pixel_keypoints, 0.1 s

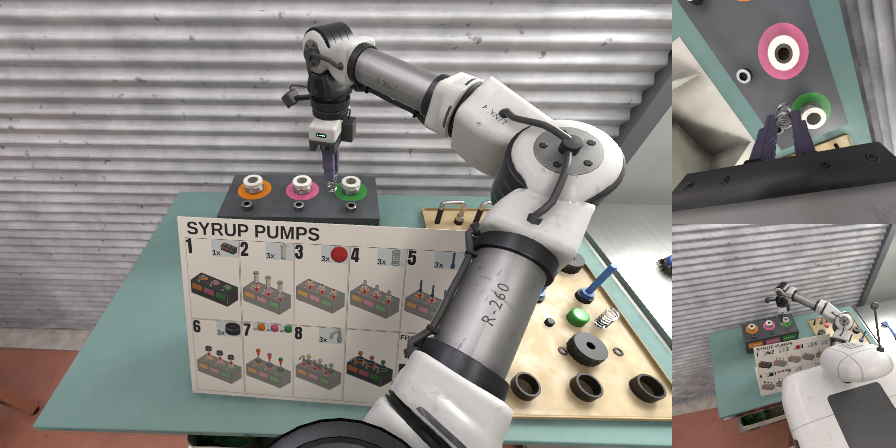R -9 -109 636, 0 73 69, 27 -66 70, 20. Base. Camera 567, 0 -72 -69

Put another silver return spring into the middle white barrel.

R468323526472411535474403512 B500500500
